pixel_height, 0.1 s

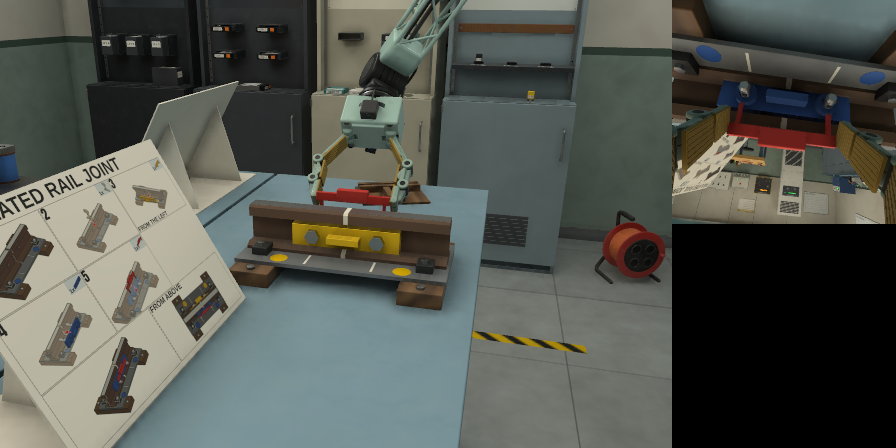R 37 349 1093, -21 57 -79, 97 0 -25, 139. Camera 470, 0 34 94, 100 0 0

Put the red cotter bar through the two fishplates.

R353198121500500500486
